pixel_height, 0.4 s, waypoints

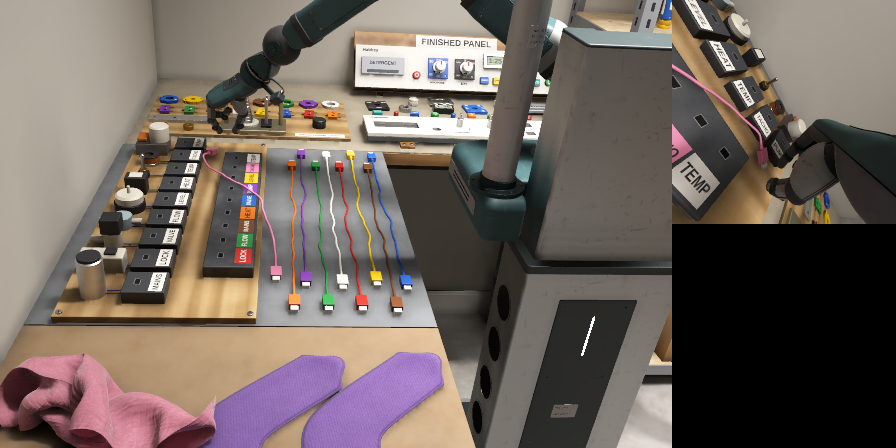R -203 533 1335, -3 93 35, -100 0 -9, 9, tips 15 29 124, 15 63 126, 6 44 74. Base. Camera 608, 3 49 87, 100 -6 0

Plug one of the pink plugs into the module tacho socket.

R218150084502475501498t500502500i500500499m500500500 B500500500
